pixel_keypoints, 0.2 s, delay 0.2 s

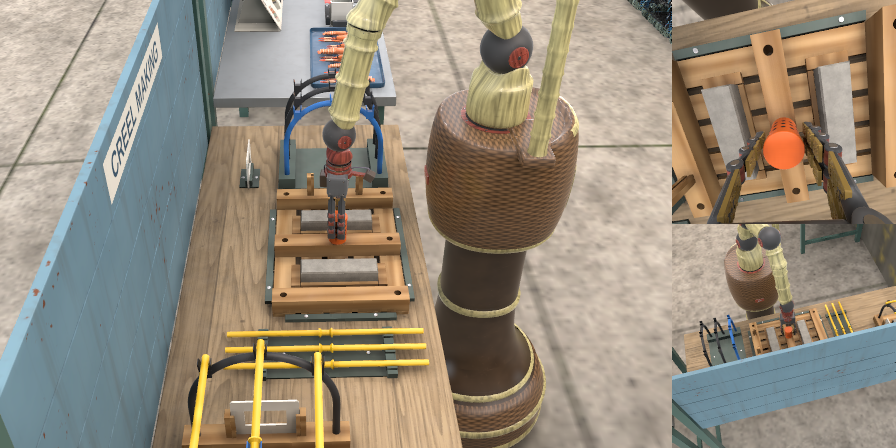R 5 1 1990, -1 79 61, -11 61 -79, 60. Base. Camera 1324, 1 -79 -61

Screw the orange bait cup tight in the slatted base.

R501444500490489496511509505
